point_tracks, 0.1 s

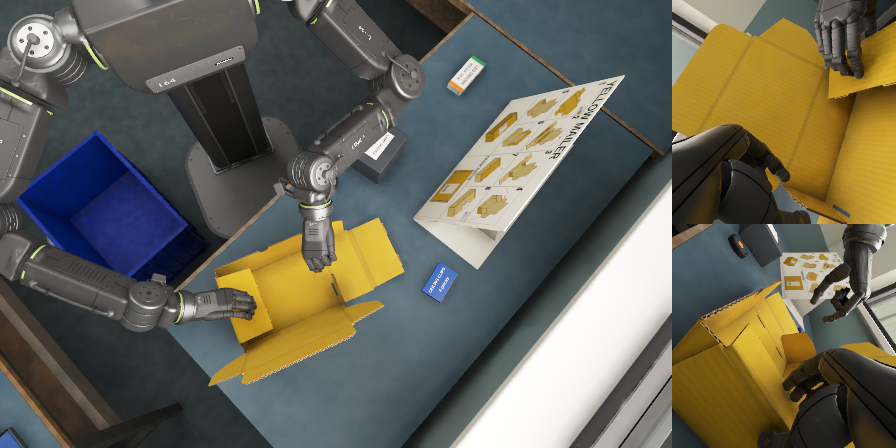R -214 184 955, 29 49 82, 90 -43 -6, 43, tips 14 20 104, 15 78 105, 2 74 105, -11 68 102, -23 69 92. L -32 72 930, 22 48 85, 14 -88 46, 18, tips 12 -18 105, 12 -61 105, 5 -36 62, -8 -33 56, -18 -33 49. Base. Camera 1045, 1 -26 -96
0: (204.7, 288.5, 0.856)
1: (221.2, 315.8, 0.957)
2: (247.6, 303.3, 0.953)
3: (0.014, 0.020, 0.104)
4: (0.015, 0.078, 0.105)
5: (0.002, 0.074, 0.105)
6: (-0.011, 0.068, 0.102)
7: (-0.023, 0.069, 0.092)
10: (303.5, 230.9, 0.828)
11: (321.1, 249.4, 0.939)
12: (318.2, 266.1, 0.922)
13: (0.012, -0.018, 0.105)
14: (0.012, -0.061, 0.105)
15: (0.005, -0.036, 0.062)
16: (-0.008, -0.033, 0.056)
17: (-0.018, -0.033, 0.049)
base: (0.000, 0.000, 0.000)

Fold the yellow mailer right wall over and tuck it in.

0: (207.7, 289.0, 0.863)
1: (224.8, 315.0, 0.963)
2: (245.4, 305.5, 0.961)
3: (0.018, 0.060, 0.083)
4: (0.017, 0.051, 0.103)
5: (0.003, 0.053, 0.101)
10: (303.2, 230.3, 0.832)
11: (317.0, 246.8, 0.946)
12: (317.7, 263.2, 0.929)
13: (0.013, -0.018, 0.105)
17: (-0.018, -0.034, 0.049)
